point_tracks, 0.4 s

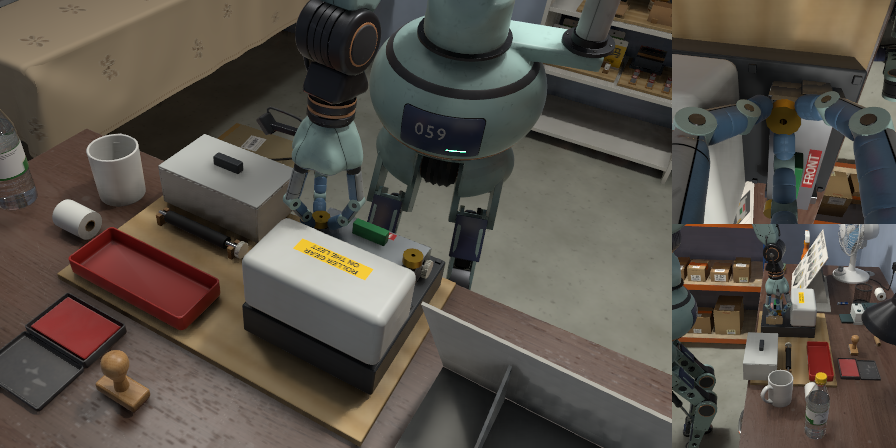R -20 -11 825, -9 80 59, 82 -28 51, 21, tips 0 -19 147, 16 9 146, -16 9 146. Base. Camera 648, 5 -76 -65
0: (327.6, 137.4, 0.754)
1: (307.9, 218.9, 0.814)
2: (332.4, 210.9, 0.835)
3: (0.000, -0.019, 0.147)
4: (0.016, 0.009, 0.146)
5: (-0.016, 0.009, 0.146)
base: (0.000, 0.000, 0.000)

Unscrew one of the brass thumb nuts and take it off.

0: (327.8, 137.5, 0.754)
1: (306.1, 219.9, 0.812)
2: (334.2, 210.2, 0.837)
3: (0.000, -0.022, 0.147)
4: (0.020, 0.010, 0.146)
5: (-0.019, 0.012, 0.146)
